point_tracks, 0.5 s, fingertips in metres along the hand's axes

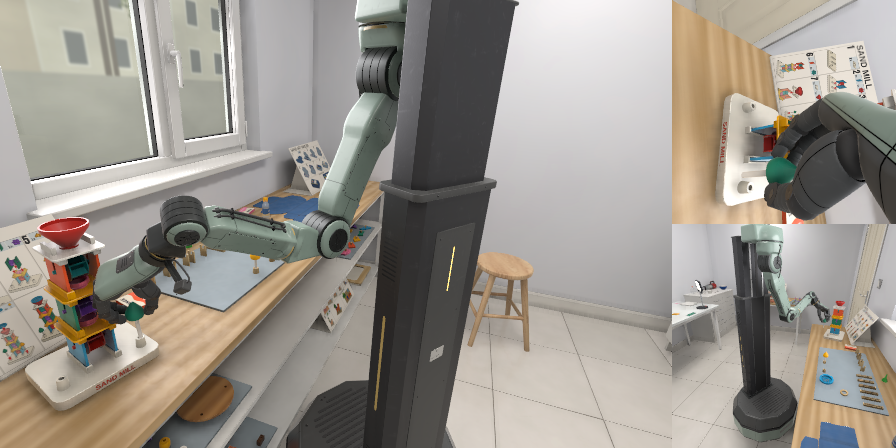R -411 177 741, -17 68 72, -94 10 -32, 29, tips 20 32 149, 31 80 150, 8 80 150, -13 50 72. Base. Camera 595, 4 -94 -35
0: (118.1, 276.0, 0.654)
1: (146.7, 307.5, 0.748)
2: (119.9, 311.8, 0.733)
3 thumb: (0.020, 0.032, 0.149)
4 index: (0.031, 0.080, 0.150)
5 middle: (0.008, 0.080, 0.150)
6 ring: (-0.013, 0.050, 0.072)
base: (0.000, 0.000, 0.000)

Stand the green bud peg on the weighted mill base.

0: (50.7, 301.5, 0.585)
1: (88.5, 333.5, 0.677)
2: (67.5, 336.0, 0.668)
3 thumb: (0.020, 0.038, 0.148)
4 index: (0.031, 0.078, 0.149)
5 middle: (0.008, 0.077, 0.149)
6 ring: (-0.013, 0.050, 0.071)
